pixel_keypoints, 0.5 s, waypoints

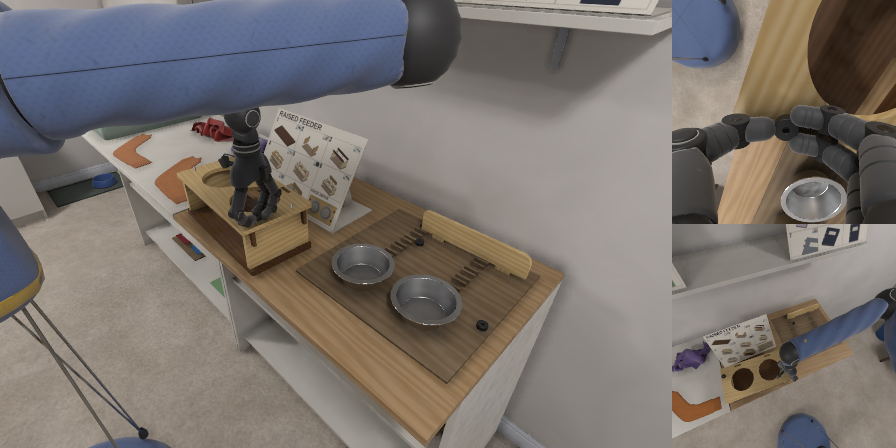R -198 -12 964, 0 83 55, 49 -48 72, 13, tips 0 -19 159, 15 15 159, -15 16 160. Base. Camera 685, 0 -83 -56

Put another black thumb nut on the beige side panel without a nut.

R415427500414498494427485505t500495500i500511501m500509500 B500500500
